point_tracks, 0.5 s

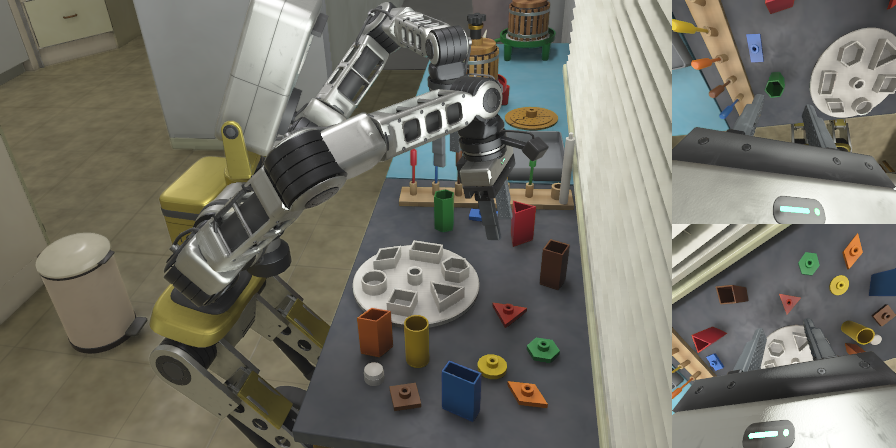R 260 -4 1014, 28 85 44, -48 52 -71, 53. L 214 -136 1217, 10 83 55, -57 50 -65, 55. Base. Camera 765, -10 -83 -55
0: (484.8, 152.7, 0.961)
1: (504.8, 209.2, 1.040)
2: (491.2, 232.9, 0.988)
10: (446.3, 92.7, 1.151)
11: (437.6, 160.4, 1.193)
12: (455.4, 143.5, 1.242)
base: (0.000, 0.000, 0.000)

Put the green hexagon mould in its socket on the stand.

0: (523.4, 161.7, 1.037)
1: (551.4, 214.2, 1.100)
2: (537.1, 236.1, 1.052)
10: (443.5, 125.1, 1.211)
11: (432.5, 187.7, 1.256)
12: (455.2, 172.1, 1.297)
